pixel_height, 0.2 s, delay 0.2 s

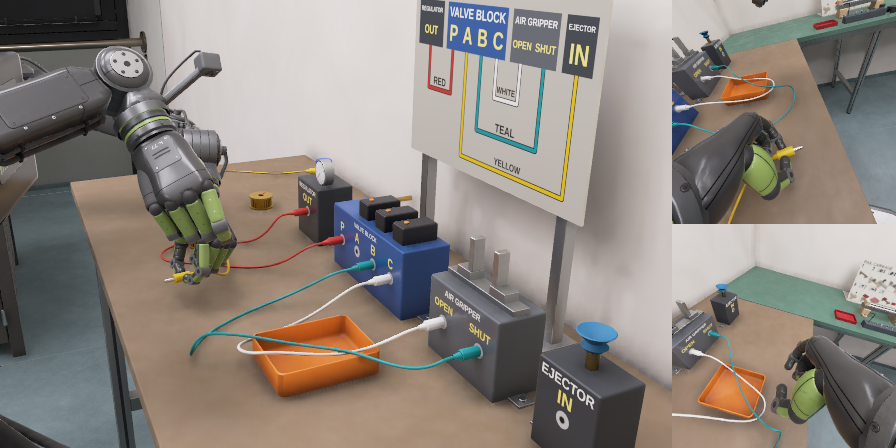R -130 313 773, 40 91 14, 33 0 -94, 13, tips 17 27 106, 17 67 108, 7 43 74, -10 40 66, -21 39 60. L -232 471 982, -33 91 -25, -63 -1 78, 2, tips 17 -34 106, 18 -57 108, 6 -45 62, -10 -43 56, -22 -42 50. Base. Camera 508, 0 36 93, 100 0 0

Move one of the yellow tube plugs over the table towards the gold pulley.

R224237195t500499500i500500500m500500500r500500500l500500500 L185300005499501499498t500495497i501506497m500500500r500500500l500500500 B500500500
